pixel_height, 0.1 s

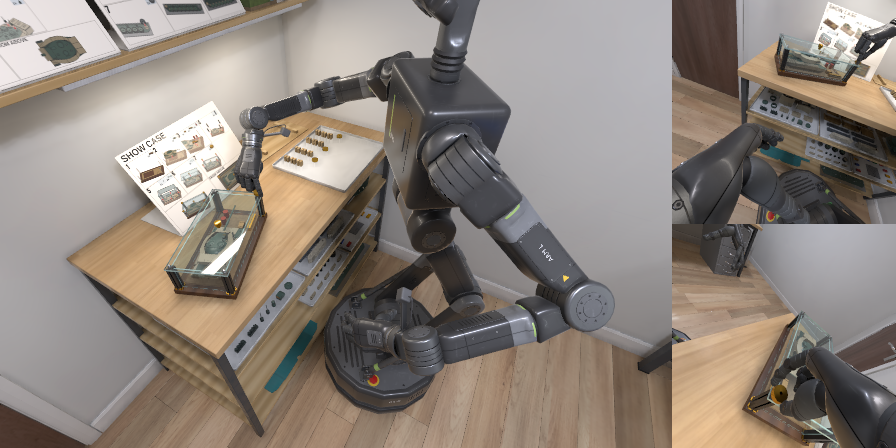R -249 677 843, -2 100 -3, -12 -4 -99, 3, tips 0 33 125, 30 58 125, 7 45 69, -10 41 63, -21 41 56. L 90 750 438, 14 66 74, 98 -21 1, 96, tips 15 12 123, 21 -106 124, 4 -106 125, -13 -107 122, -28 -104 102. Base. Camera 804, 0 70 71, 100 -1 0

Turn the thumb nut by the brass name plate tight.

R256190127500500500497t512512498i493487496m500500499r500500500l500500500 L369314055 B500500500
